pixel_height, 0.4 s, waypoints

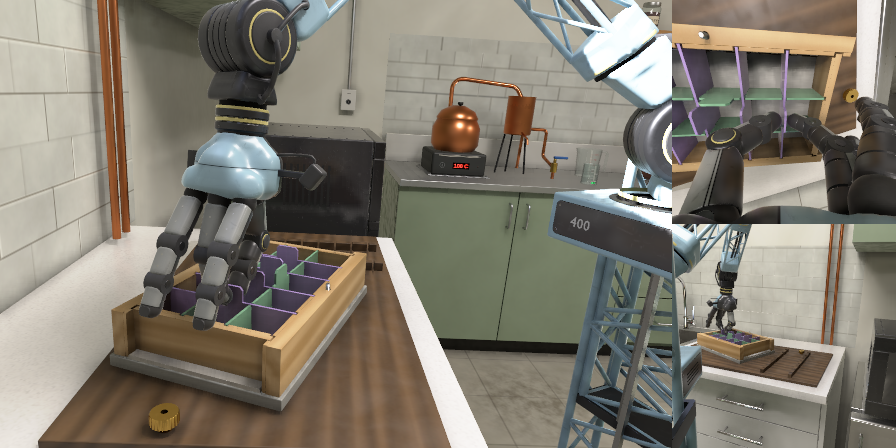R -112 227 540, -4 99 -11, -32 -12 -94, 7, tips 0 -16 175, 30 100 174, 0 15 177, -30 102 173. Camera 331, 2 26 96, 100 -6 0

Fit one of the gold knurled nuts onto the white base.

R230276112500500500507t500496501i500524484m500503501r500521485
